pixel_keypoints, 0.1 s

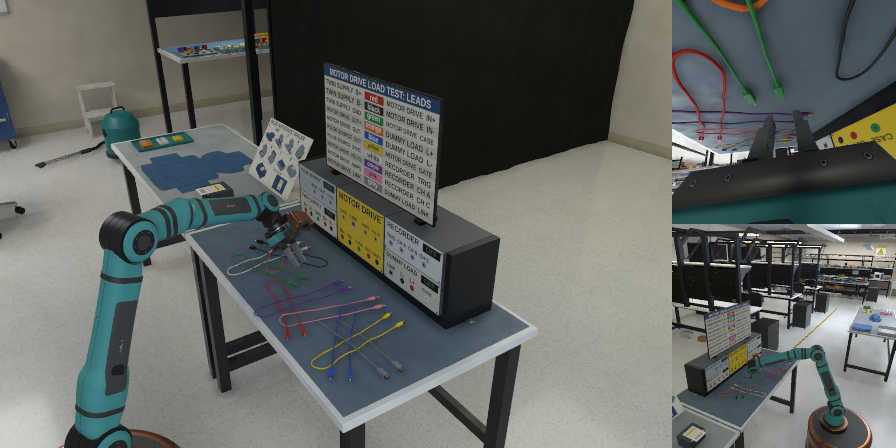R -127 128 1954, 54 84 4, 55 -39 74, 26. Camera 1070, -2 -89 -46

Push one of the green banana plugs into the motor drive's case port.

R441524513460568505468560505
